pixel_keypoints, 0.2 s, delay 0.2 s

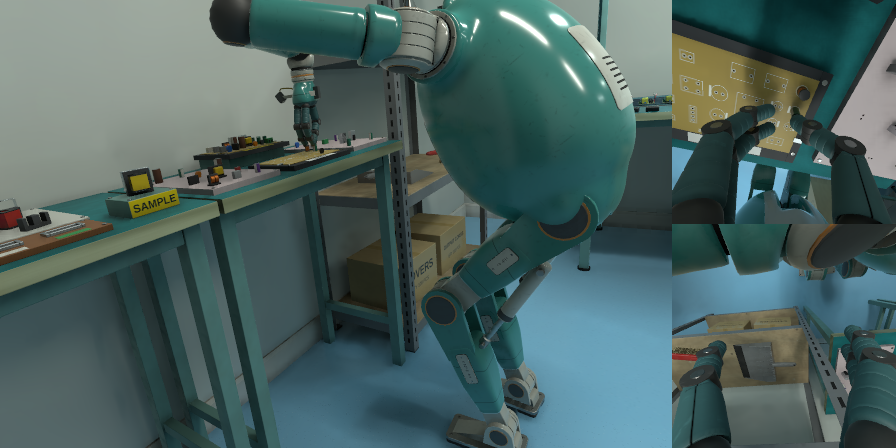R 357 -520 1245, 12 95 30, -61 31 -73, 126, tips 0 -75 146, 12 74 147, -12 74 147. L -66 -229 1113, 13 94 31, 37 -33 87, 16, tips 0 15 144, 12 -18 147, -12 -17 147. Base. Camera 949, -12 -95 -29

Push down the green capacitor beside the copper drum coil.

R615177500 L473297508481364510476367503t500504502i500500500m500501500 B500500500
